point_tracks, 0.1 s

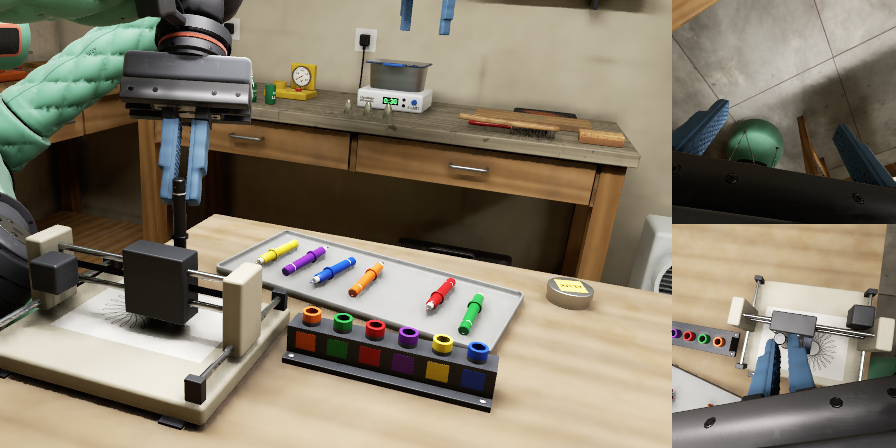R -136 -30 529, -2 97 -23, -100 -4 -8, 10. L 178 -398 1218, -7 94 34, 54 32 -78, 110. Camera 297, 7 -94 -34
0: (190.9, 64.3, 0.557)
1: (197.5, 189.7, 0.531)
2: (163.0, 188.1, 0.528)
10: (430.7, -38.9, 1.177)
11: (445.2, 27.9, 1.167)
12: (403.3, 23.6, 1.269)

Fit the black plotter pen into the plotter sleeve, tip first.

0: (190.8, 69.9, 0.559)
1: (191.9, 195.1, 0.531)
2: (168.8, 194.0, 0.530)
